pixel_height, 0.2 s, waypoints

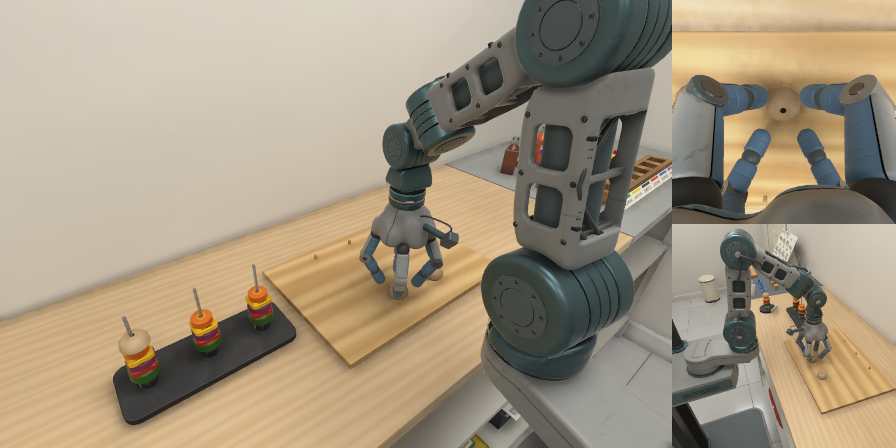R 116 461 565, 0 100 0, -99 0 14, 48, tips 0 -33 157, 34 0 157, 0 34 157, -33 0 157. Base. Camera 516, 0 52 86, 100 1 0

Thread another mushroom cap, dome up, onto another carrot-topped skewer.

R397282040500500500501t500500500i500500500m500500500r500500500 B500500500
